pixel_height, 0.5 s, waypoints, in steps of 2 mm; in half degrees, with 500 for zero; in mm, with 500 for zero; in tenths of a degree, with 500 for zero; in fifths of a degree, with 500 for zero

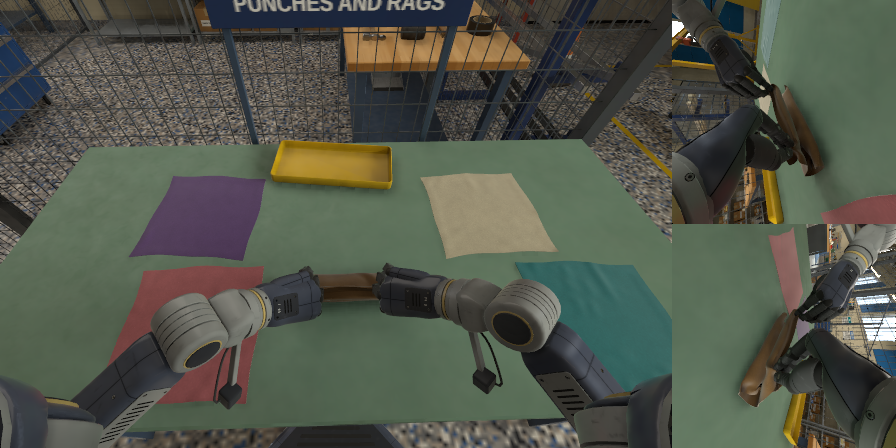R 105 524 249, -4 78 62, -100 -1 -5, 0, tips 15 37 125, 22 50 126, 5 51 126, -13 47 121, -28 49 110. L -63 525 240, -2 78 63, -100 2 -6, 0, tips 13 -39 124, 21 -50 126, 6 -50 126, -13 -47 122, -28 -49 109. Base. Head 0 52. Camera 1453, 0 79 61, 100 0 0

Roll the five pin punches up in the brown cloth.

R390304449512500501500t504533484i496481491m500489494r500501500l500500500 L303309448512500502500t505469484i498520491m499511494r500499499l500499500 B500500500
